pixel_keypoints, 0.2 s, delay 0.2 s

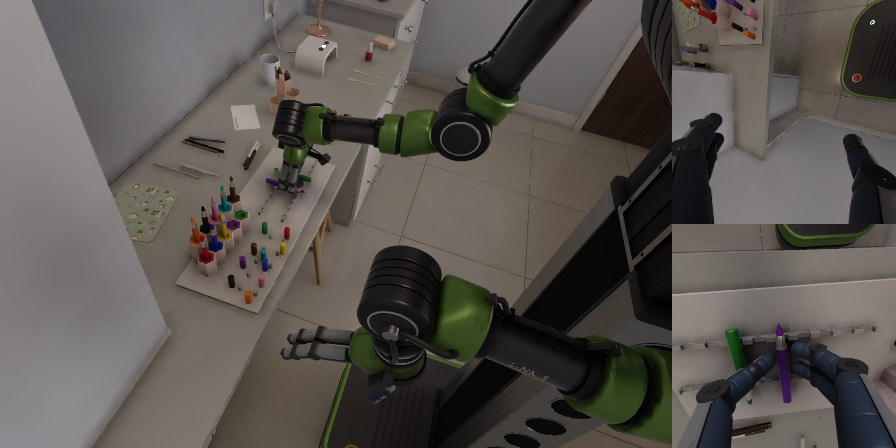R -115 -104 1081, -19 69 70, -28 65 -71, 17, tips 0 -18 146, 12 16 147, -12 16 146. L -1 209 592, -54 44 72, 79 57 24, 126, tips 0 75 145, 12 -74 147, -12 -74 147. Base. Camera 785, 11 -66 -75

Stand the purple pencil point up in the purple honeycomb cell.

R461385505456438499453445510t500507499i500495500m500495500 L551691500538755500457679500 B500500500
